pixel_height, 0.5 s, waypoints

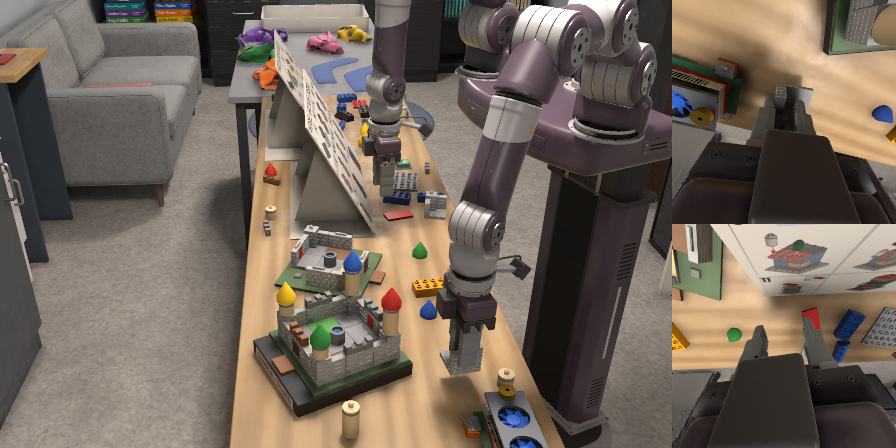R 102 657 1366, 0 100 1, -20 0 98, 48. L 197 695 845, 0 100 0, -22 0 98, 25. Base. Camera 770, 0 48 88, 100 0 0

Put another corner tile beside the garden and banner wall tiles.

R382184114 L454287142500545499475 B500500500
